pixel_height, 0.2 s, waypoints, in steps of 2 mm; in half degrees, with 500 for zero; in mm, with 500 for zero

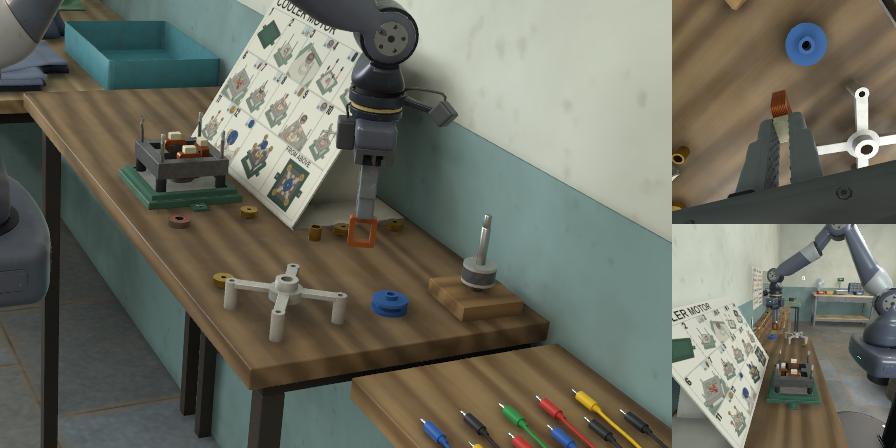R 88 500 1320, 0 100 -1, 2 -1 -100, 11. Camera 1442, 4 37 93, 99 -10 0

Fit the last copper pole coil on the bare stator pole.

R337186475500517501489
